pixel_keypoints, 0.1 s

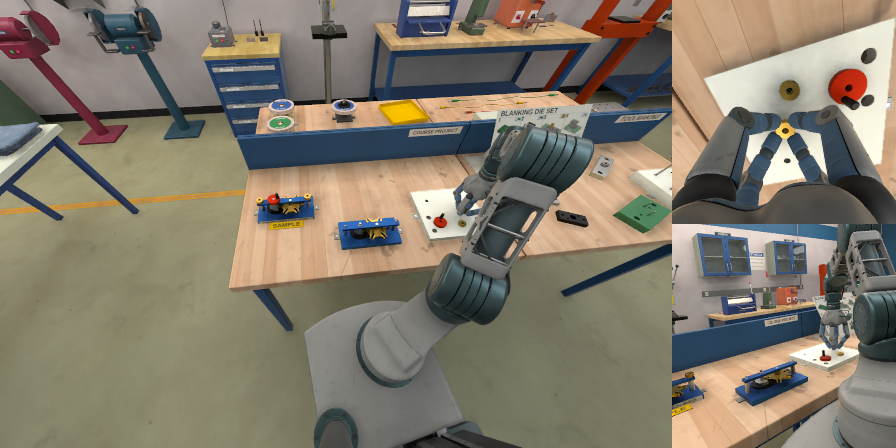R 477 -56 829, 0 60 80, -59 -65 49, 20, tips 0 -19 157, 21 0 157, 0 20 157, -18 0 157. Base. Camera 685, 0 -60 -80

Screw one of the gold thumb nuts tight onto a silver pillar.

R643430462629471471622465462t500510495i485500493m500483492r516500492 B500500500
